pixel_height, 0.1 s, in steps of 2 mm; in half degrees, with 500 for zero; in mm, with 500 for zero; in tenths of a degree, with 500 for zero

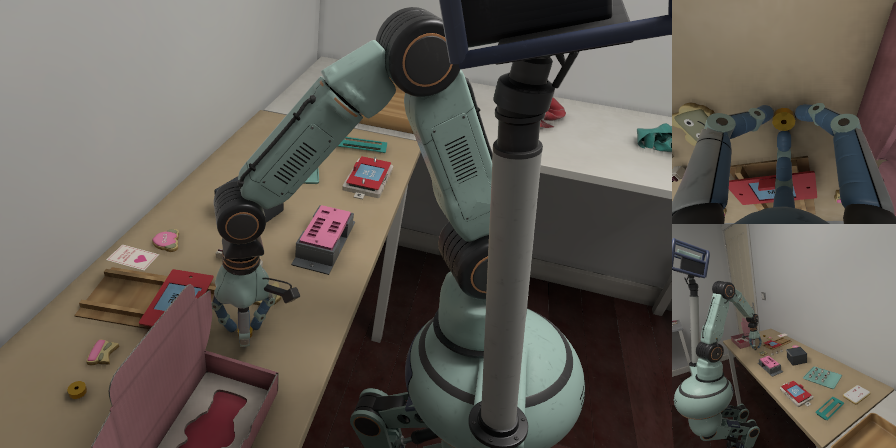R -114 727 685, 0 100 0, -77 0 -64, 30, tips 0 -23 147, 20 12 147, -20 12 147. Base. Camera 1595, 4 58 81, 100 -7 0

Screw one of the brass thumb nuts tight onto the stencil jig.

R243330432500500500491t500506500i494497500m505497500 B500500500
